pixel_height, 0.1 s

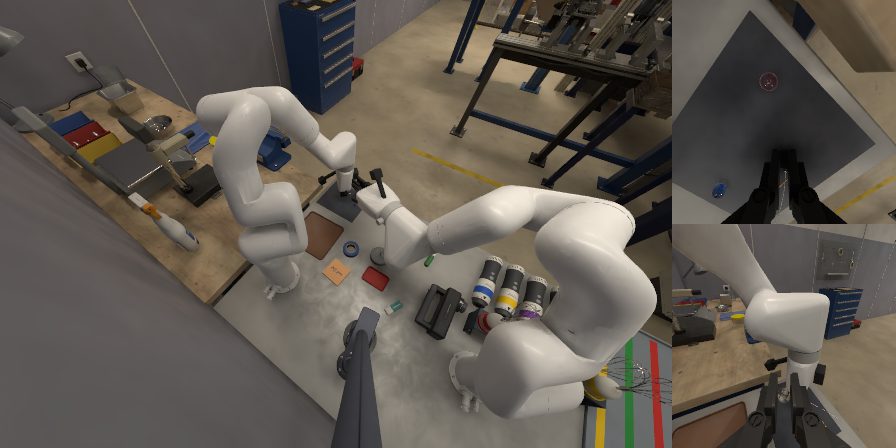R 77 550 501, -51 17 84, 86 0 52, 13. L 34 765 660, 0 100 0, -15 0 99, 8. Camera 794, 0 84 54, 100 0 0

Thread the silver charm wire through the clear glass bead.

R358184244500500500487 L342190027500500500501
